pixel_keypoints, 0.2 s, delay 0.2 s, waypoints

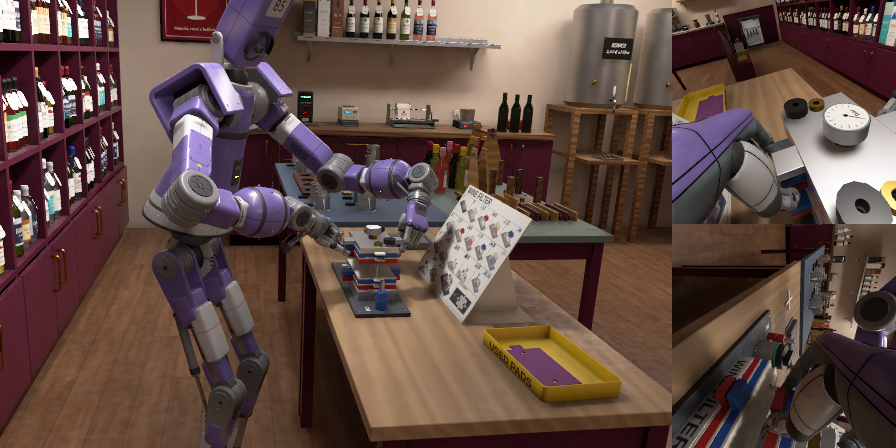R 25 70 1711, 79 56 27, -16 -24 96, 12, tips 15 28 124, 15 66 125, 7 45 63, -11 43 55. L 167 68 1733, -41 90 17, -15 -24 96, 12, tips 15 -29 124, 16 -66 125, 7 -45 63, -10 -42 56. Base. Camera 618, 4 -97 -25

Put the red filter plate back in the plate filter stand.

R471503501508543504507540497t498516495i502484495m500500500r500499501 L580479501560538498561541504t501484495i502515495m500500500r500501500 B500500500
